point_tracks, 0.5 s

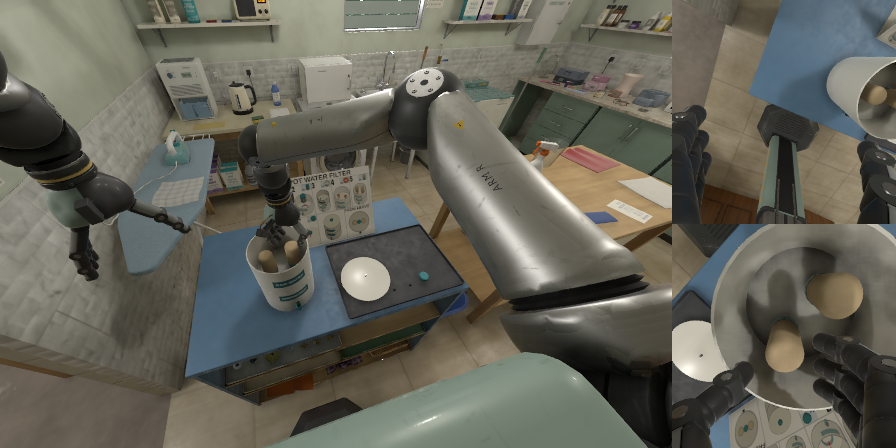R -137 44 655, 1 68 73, -95 -23 23, 52, tips 0 -36 145, 23 33 147, 0 34 147, -23 33 147. L -367 38 417, -1 69 72, 81 -42 41, 126, tips 0 76 145, 23 -74 147, 0 -74 147, -23 -74 147. Base. Head -16 46. Camera 1619, 0 -69 -72
0: (280.3, 208.1, 0.567)
1: (299.2, 241.2, 0.647)
2: (277.2, 235.3, 0.663)
3: (0.000, -0.036, 0.145)
4: (0.023, 0.033, 0.147)
5: (0.000, 0.034, 0.147)
6: (-0.023, 0.033, 0.147)
10: (87.0, 192.2, 0.331)
11: (180.7, 226.4, 0.448)
12: (88.4, 262.6, 0.387)
13: (0.000, 0.076, 0.145)
14: (0.023, -0.074, 0.147)
15: (0.000, -0.074, 0.147)
16: (-0.023, -0.074, 0.147)
base: (0.000, 0.000, 0.000)
head: (-0.276, 0.803)

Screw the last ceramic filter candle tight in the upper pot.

0: (284.1, 217.2, 0.594)
1: (301.4, 248.2, 0.672)
2: (280.1, 242.3, 0.688)
3: (0.000, -0.036, 0.146)
4: (0.023, 0.034, 0.147)
6: (-0.023, 0.034, 0.147)
10: (87.1, 192.3, 0.331)
11: (180.7, 226.5, 0.448)
12: (88.4, 262.7, 0.387)
